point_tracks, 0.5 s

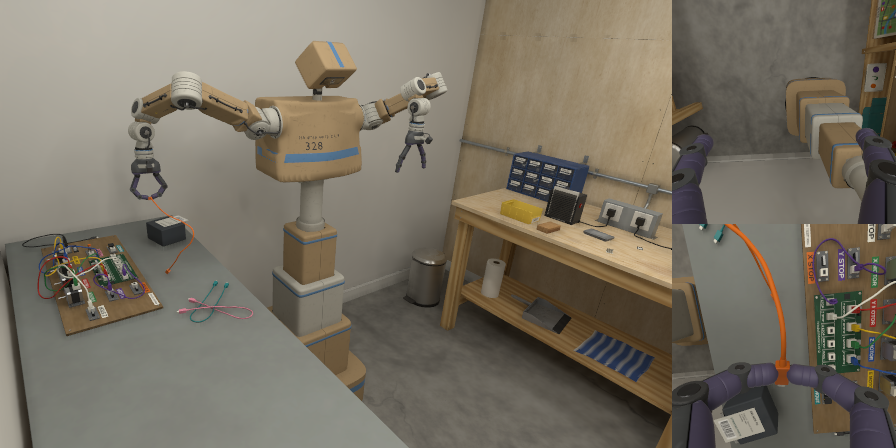R -654 -85 1523, -1 95 31, -87 14 -47, 6, tips 0 -13 130, 0 10 131. L 301 -228 1740, -6 92 38, -80 18 -57, 126, tips 0 75 146, 0 -74 147. Base. Camera 814, 6 -92 -38
0: (144.6, 164.8, 1.486)
1: (152.8, 198.3, 1.529)
2: (144.8, 199.2, 1.517)
3: (0.000, -0.013, 0.130)
4: (0.000, 0.010, 0.131)
10: (414.1, 136.2, 1.694)
11: (397.0, 168.1, 1.699)
12: (422.6, 164.2, 1.782)
13: (0.000, 0.075, 0.146)
14: (0.000, -0.074, 0.147)
base: (0.000, 0.000, 0.000)

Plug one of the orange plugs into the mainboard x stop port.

0: (133.0, 181.7, 1.496)
1: (125.5, 215.9, 1.493)
2: (119.3, 214.2, 1.485)
3: (0.000, 0.002, 0.121)
4: (0.000, -0.015, 0.111)
10: (414.0, 136.3, 1.694)
11: (396.9, 168.1, 1.699)
12: (422.6, 164.2, 1.782)
